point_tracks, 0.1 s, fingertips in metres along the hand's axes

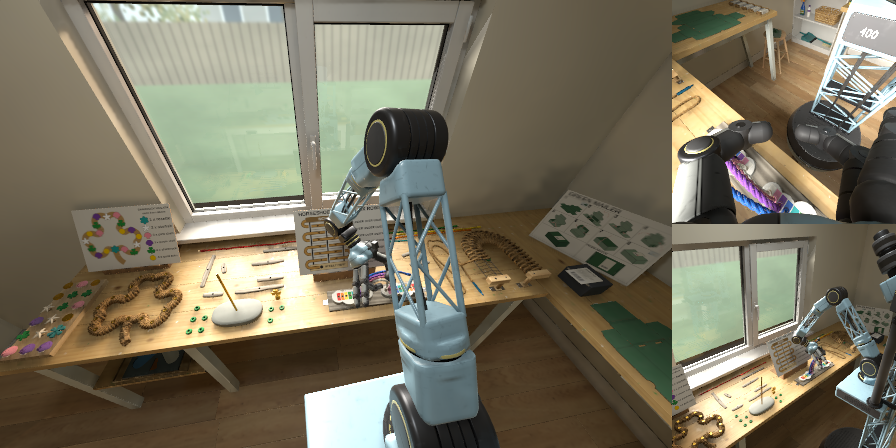R 178 214 811, 61 79 -8, -70 49 -52, 27, tips 0 -26 158, 30 125 157, 0 24 160, -30 125 157. Base. Camera 905, 0 -76 -65
0: (363.6, 255.6, 0.820)
1: (388.0, 278.1, 0.823)
2: (380.4, 286.2, 0.798)
3 thumb: (0.000, -0.026, 0.158)
4 index: (0.030, 0.125, 0.157)
5 middle: (0.000, 0.024, 0.160)
6 ring: (-0.030, 0.125, 0.157)
base: (0.000, 0.000, 0.000)

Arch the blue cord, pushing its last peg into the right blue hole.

0: (384.2, 245.3, 0.826)
1: (401.6, 273.8, 0.823)
2: (391.1, 278.8, 0.809)
3 thumb: (0.000, -0.027, 0.158)
6 ring: (-0.030, 0.125, 0.156)
